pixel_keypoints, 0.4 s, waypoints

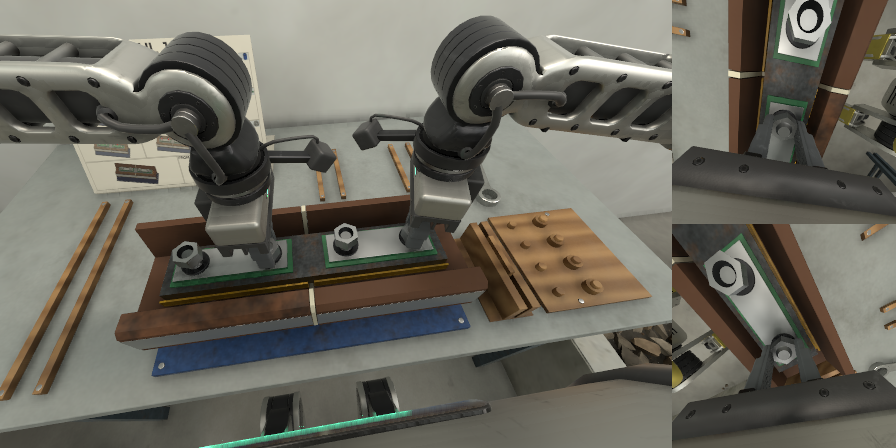R 112 8 368, 0 61 79, 17 -78 60, 29. L -95 33 351, 1 61 79, 10 79 -61, 29. Base. Head -8 53. Camera 449, 0 -61 -79

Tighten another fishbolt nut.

R604407501572511534583503469 L402438498423541531435527470 B500500500 E497500
